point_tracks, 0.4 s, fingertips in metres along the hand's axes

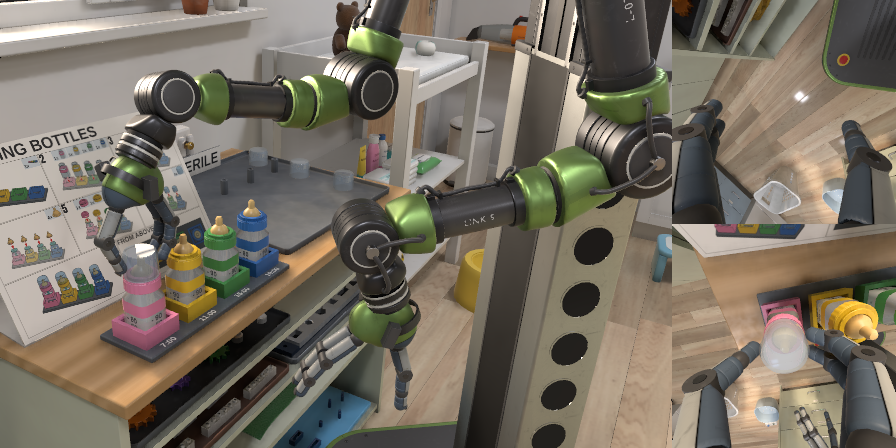R -288 47 951, -4 91 41, 58 -32 75, 49, tips 0 -34 145, 12 32 146, -12 33 146. L 23 227 883, -34 87 34, 92 25 29, 126, tips 0 75 145, 12 -74 147, -12 -74 147. Base. Camera 592, 5 -91 -41
0: (131.6, 178.6, 0.901)
1: (119.1, 263.9, 0.924)
2: (157.3, 247.2, 0.977)
3 thumb: (0.000, -0.034, 0.145)
4 index: (0.012, 0.032, 0.146)
5 middle: (-0.012, 0.033, 0.146)
10: (384.5, 317.2, 0.842)
11: (399.8, 399.1, 0.904)
12: (301.4, 380.2, 0.862)
13 thumb: (0.000, 0.075, 0.145)
14 index: (0.012, -0.074, 0.147)
15 middle: (-0.012, -0.074, 0.147)
base: (0.000, 0.000, 0.000)

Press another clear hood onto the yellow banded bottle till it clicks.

0: (142.1, 134.8, 0.910)
1: (126.3, 221.5, 0.930)
2: (169.2, 205.3, 0.990)
3 thumb: (0.000, -0.038, 0.145)
4 index: (0.012, 0.038, 0.146)
5 middle: (-0.012, 0.038, 0.146)
10: (384.6, 317.1, 0.842)
11: (399.9, 399.1, 0.904)
12: (301.5, 380.1, 0.862)
